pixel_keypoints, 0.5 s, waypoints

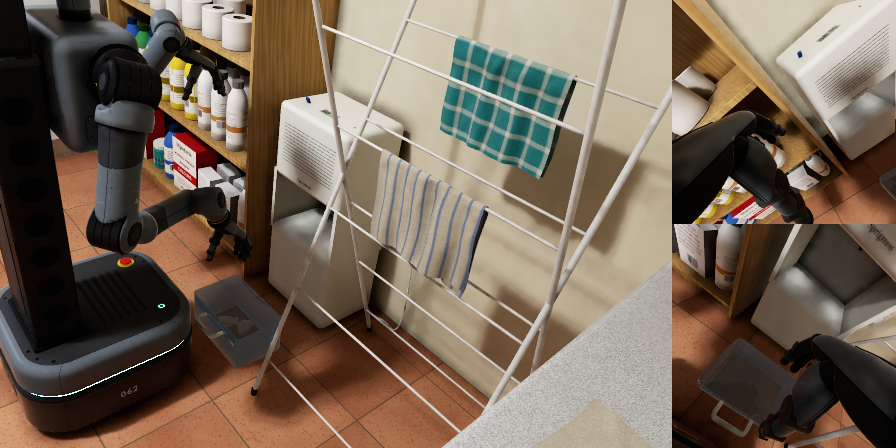R -327 90 1615, -29 87 39, 70 -9 71, 80, tips 17 -2 124, 28 95 125, 6 95 125, -17 95 121. L -389 -385 1620, -12 84 53, -75 27 -60, 96, tips 17 13 122, 29 -106 123, 6 -107 125, -18 -107 121. Camera 1321, 12 -84 -53

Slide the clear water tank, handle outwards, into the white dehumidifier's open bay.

R396526527373581525403573528t500500500i500500501m500500500r500500500 L368285528
